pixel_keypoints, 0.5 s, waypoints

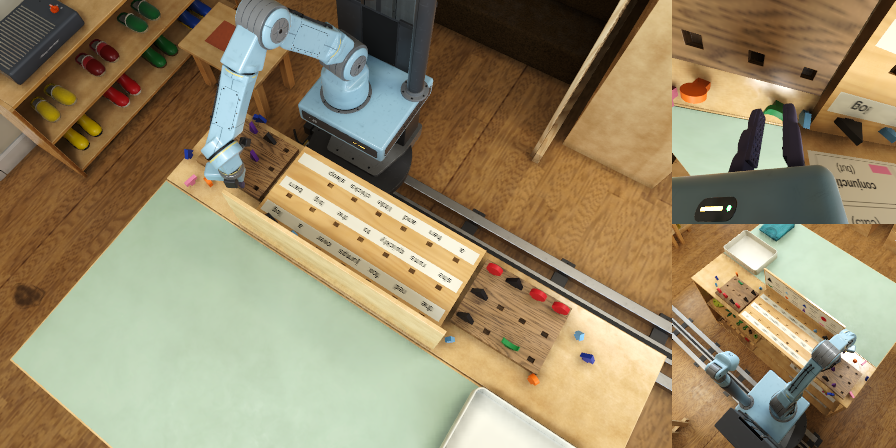R -274 -114 1457, 6 37 93, 99 7 -9, 22. Base. Camera 1342, -6 -37 -93

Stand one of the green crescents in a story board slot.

R389423497394458494407446501
